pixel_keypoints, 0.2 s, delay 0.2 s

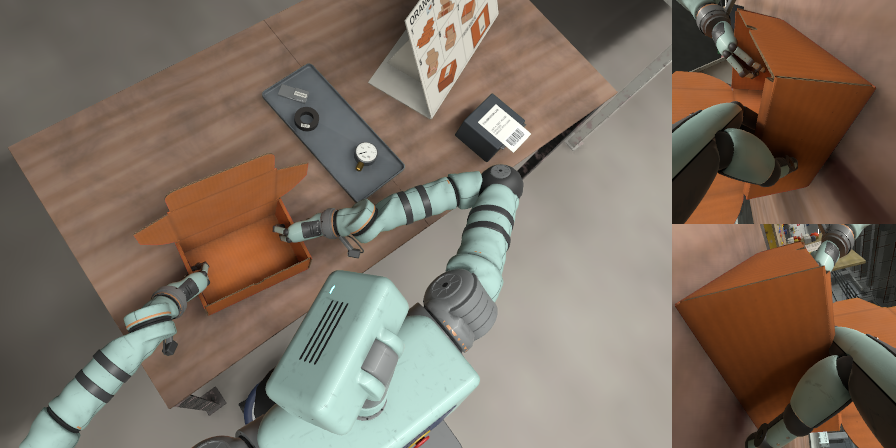R -116 14 1208, -55 -8 83, -82 23 -52, 38, tips 8 -8 103, 19 43 104, 3 42 99. L -309 112 1127, -40 -15 91, -82 51 -28, 3, tips 11 -39 102, 17 -54 105, 2 -56 104. Base. Camera 1179, 12 -34 -93

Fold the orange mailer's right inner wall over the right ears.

R475519513455505507440511515t501501501i499500499m501486496 L361600501348582502355575500t506475485i500524489m501512495 B500500500
